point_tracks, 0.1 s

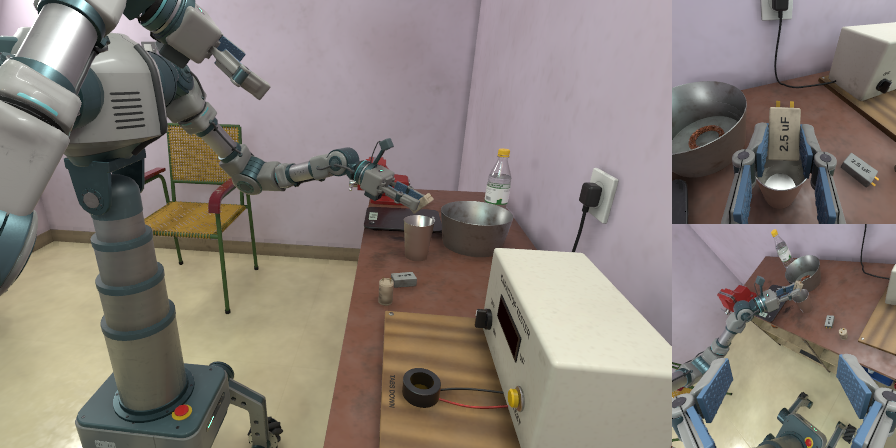R -124 -220 606, 58 28 76, 46 67 -59, 96. L 188 -54 965, 78 49 -39, -57 31 -76, 29. Camera 459, 0 -92 -38
0: (180.7, 21.2, 0.515)
1: (238.8, 57.4, 0.641)
2: (265.1, 93.0, 0.572)
10: (373.0, 177.8, 1.012)
11: (410.1, 203.1, 0.946)
12: (419.0, 197.5, 0.984)

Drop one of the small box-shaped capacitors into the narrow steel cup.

0: (180.6, 21.3, 0.514)
1: (238.8, 57.5, 0.640)
2: (265.1, 93.1, 0.572)
10: (373.4, 179.2, 1.013)
11: (411.4, 204.1, 0.951)
12: (418.5, 199.6, 0.981)
